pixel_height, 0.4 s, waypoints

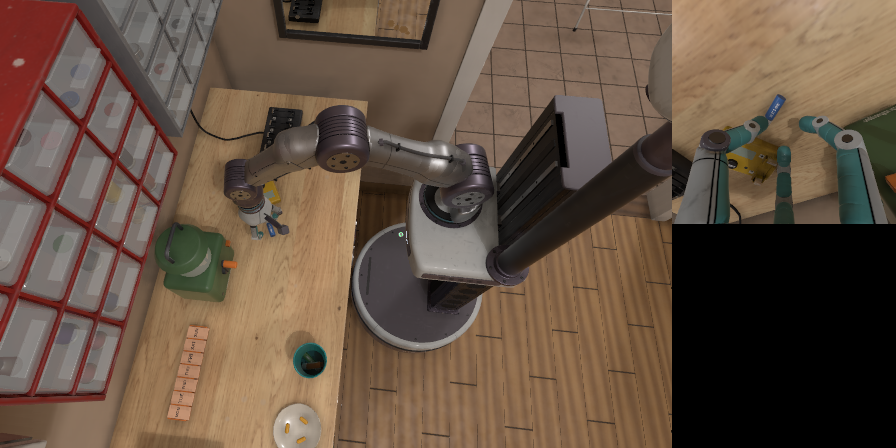R -185 934 374, 1 100 0, -93 1 -37, 36, tips 0 -25 123, 21 12 123, -21 12 123. Camera 996, 0 93 37, 100 0 0

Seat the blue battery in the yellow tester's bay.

R261223051500500500501t500500500i500500500m500500500
